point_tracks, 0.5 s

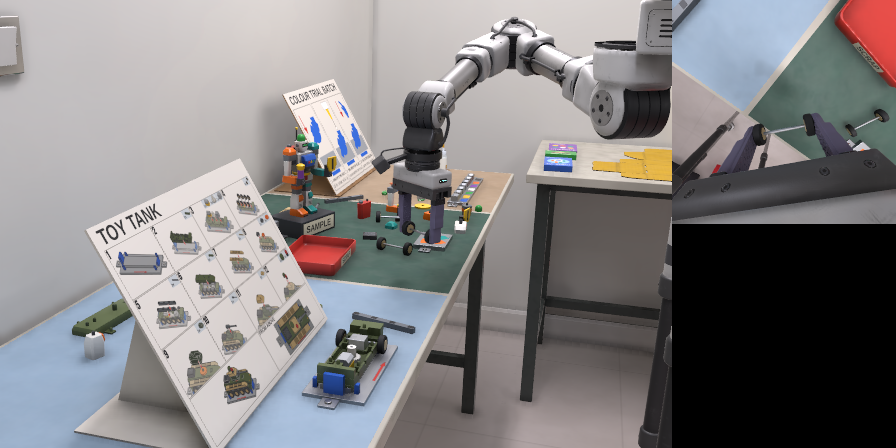R 155 13 1448, -1 96 28, -58 -24 78, 73. Base. Camera 520, 1 -96 -28
0: (421.2, 166.6, 1.414)
1: (435.8, 236.2, 1.412)
2: (402.5, 224.0, 1.485)
base: (0.000, 0.000, 0.000)

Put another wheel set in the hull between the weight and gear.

0: (399.2, 183.5, 1.280)
1: (418.9, 258.6, 1.286)
2: (376.3, 247.6, 1.341)
